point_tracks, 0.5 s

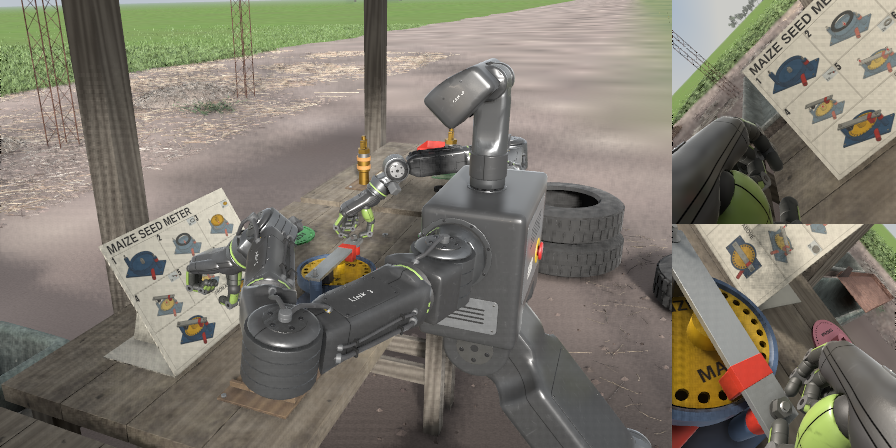R 48 41 1646, -3 94 34, -100 0 -9, 13, tips 17 28 106, 17 66 107, 6 44 74, -10 40 66, -21 39 59. L -226 139 1110, -22 87 43, 84 40 -38, 15, tips 17 -26 106, 17 -69 108, 6 -43 74, -10 -40 66, -22 -39 60. Base. Camera 714, -2 -94 -35
0: (354.6, 195.8, 1.605)
1: (358.7, 238.3, 1.647)
2: (346.7, 238.3, 1.644)
3: (0.017, 0.028, 0.106)
4: (0.017, 0.066, 0.107)
5: (0.006, 0.044, 0.074)
6: (-0.010, 0.040, 0.066)
7: (-0.021, 0.039, 0.059)
10: (220.4, 242.7, 1.059)
11: (218.3, 303.9, 1.103)
12: (203.5, 295.2, 1.117)
13: (0.017, -0.026, 0.106)
14: (0.017, -0.069, 0.108)
15: (0.006, -0.043, 0.074)
16: (-0.010, -0.040, 0.066)
17: (-0.022, -0.039, 0.060)
base: (0.000, 0.000, 0.000)

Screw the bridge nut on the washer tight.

0: (353.1, 195.6, 1.607)
1: (355.4, 237.3, 1.655)
2: (348.3, 240.3, 1.630)
3: (0.017, 0.027, 0.106)
4: (0.017, 0.067, 0.107)
6: (-0.010, 0.040, 0.065)
7: (-0.021, 0.040, 0.059)
16: (-0.010, -0.041, 0.065)
17: (-0.021, -0.039, 0.059)
